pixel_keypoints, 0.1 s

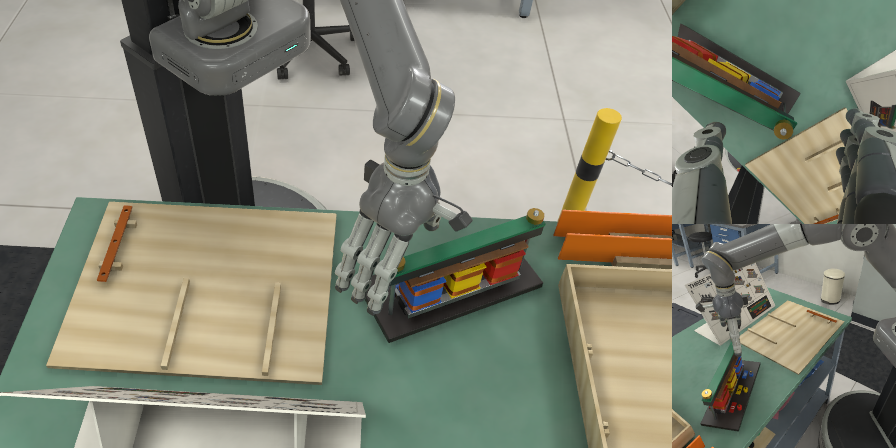R 92 45 1057, -1 66 75, -65 57 -50, 152, tips 0 -92 176, 30 91 178, 0 90 178, -30 90 178. Base. Camera 1795, 1 -66 -75

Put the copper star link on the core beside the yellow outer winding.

R546448498574488494508576503t500512500i500488500m500488500r500488500 B500500500
